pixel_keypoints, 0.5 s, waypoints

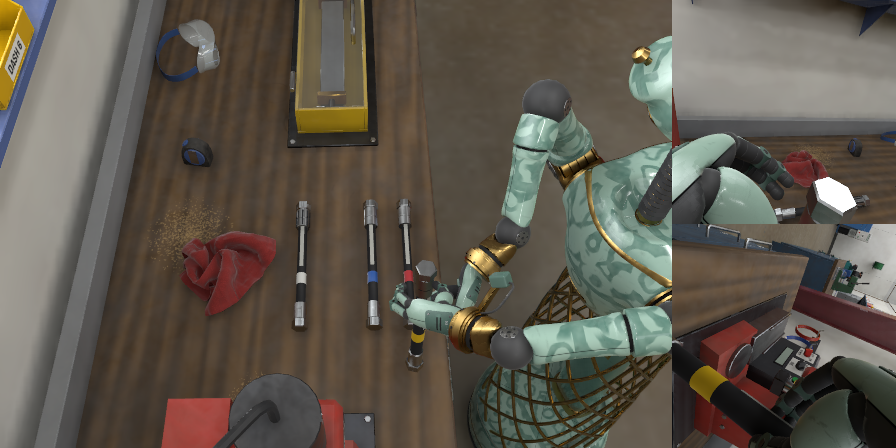R 144 149 1150, -87 27 41, 2 85 -52, 14, tips 19 24 104, 17 52 106, 4 49 105. L 130 101 1063, -2 -34 94, 100 -9 -1, 38, tips 15 -14 104, 17 -65 105, 3 -64 105. Camera 1282, -4 -54 -84

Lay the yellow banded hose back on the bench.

R611588506545606507545621512t497522492i499482493m500495498 L600668445617605451557613451t498516500i501484500m501483500
